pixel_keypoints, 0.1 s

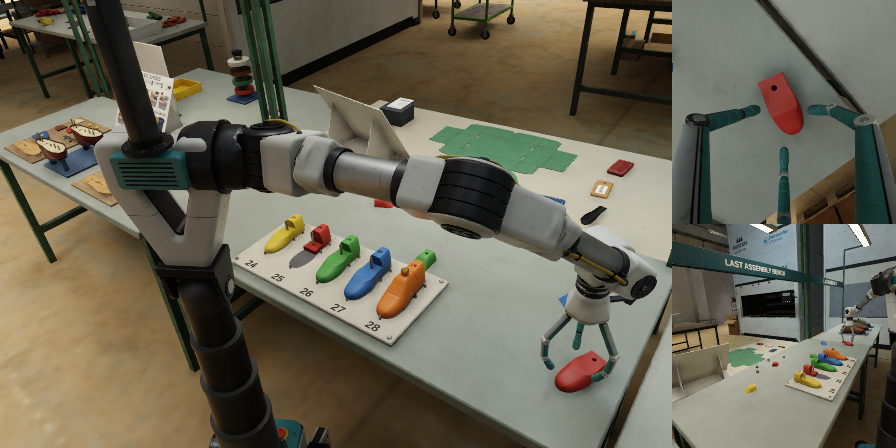R 497 288 1096, 9 82 57, -43 55 -72, 82, tips 0 -48 200, 41 24 199, -41 24 200. Base. Camera 954, -10 -82 -57

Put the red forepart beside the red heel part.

R745643502738678504733734500t500500500i500500500m500500500 B500500500
